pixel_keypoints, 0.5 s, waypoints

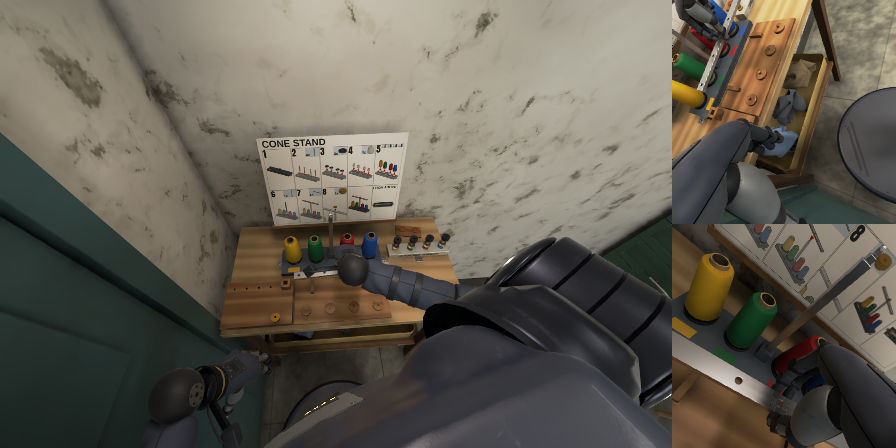R 19 142 789, 1 61 79, -7 -79 61, 17, tips 15 29 124, 24 61 126, 7 62 125, -10 40 59, -21 39 54. L -199 375 573, -14 78 61, -58 43 -69, 96, tips 15 12 123, 21 -106 124, 4 -106 125, -13 -107 122, -28 -104 102. Base. Head -33 52. Camera 824, 0 -61 -79

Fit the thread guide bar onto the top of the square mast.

R506485382506531402506521392t502515496i498491497m500494497r500501498l500502497 L408710500 B500500500 E501500
